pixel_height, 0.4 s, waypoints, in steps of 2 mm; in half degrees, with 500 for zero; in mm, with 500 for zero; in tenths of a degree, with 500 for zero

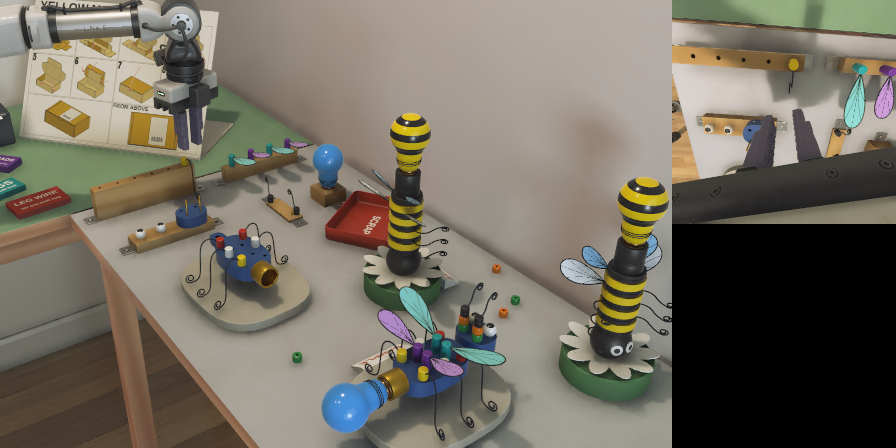R -264 598 1306, -3 100 1, 61 1 79, 21. Base. Camera 1493, 0 51 86, 100 0 0

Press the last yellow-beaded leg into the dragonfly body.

R182145430501533500500 B500500500
